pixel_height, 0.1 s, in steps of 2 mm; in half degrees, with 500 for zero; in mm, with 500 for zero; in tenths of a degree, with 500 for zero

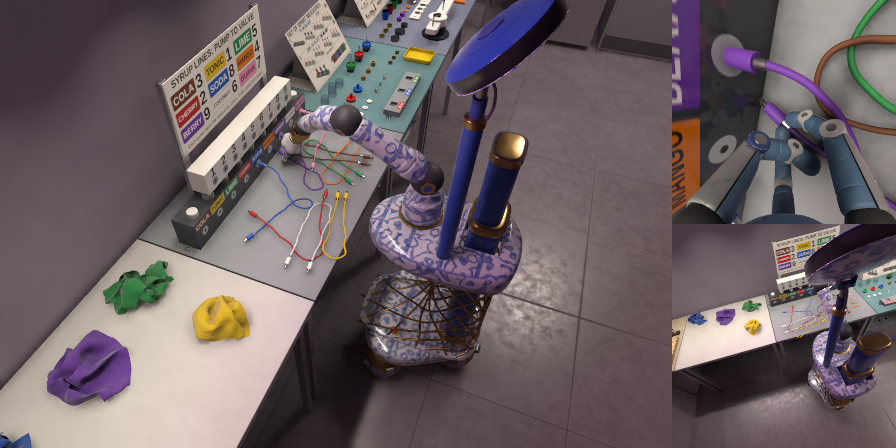R -225 1302 1569, -39 84 38, 62 54 -57, 17, tips 0 28 103, 10 5 146, -10 4 146. Base. Camera 2169, -1 74 67, 100 1 0

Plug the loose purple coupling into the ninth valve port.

R284153433500500500485t500500499i491499496m510498496 B500500500
